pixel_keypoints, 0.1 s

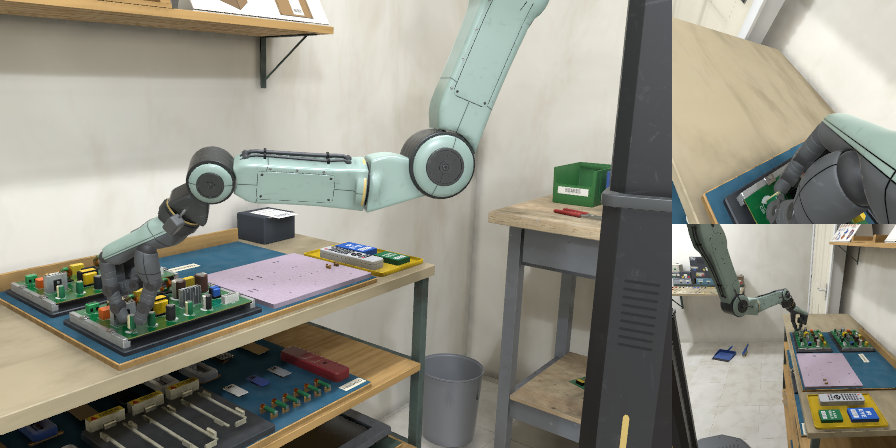R -323 140 1016, -7 97 22, -97 -12 22, 0, tips 19 42 149, 22 69 150, 8 54 76, -13 52 68. Base. Camera 418, 1 -98 -21

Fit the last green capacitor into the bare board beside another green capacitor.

R296525501301635501291633500t501511497i501489497m500500500r500500500 B500500500
